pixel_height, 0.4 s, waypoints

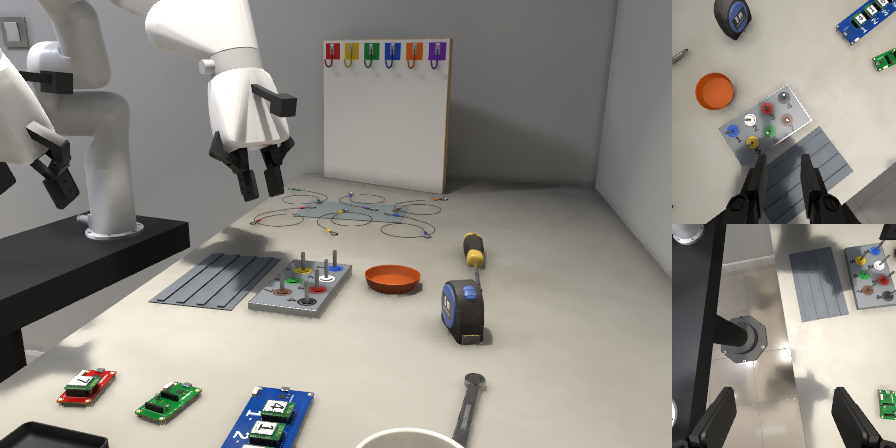R -344 147 655, 12 90 42, 92 6 -38, 89. L -105 174 815, 22 94 -26, -77 0 -64, 34. Camera 336, 0 28 96, 100 0 0

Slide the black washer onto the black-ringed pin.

done
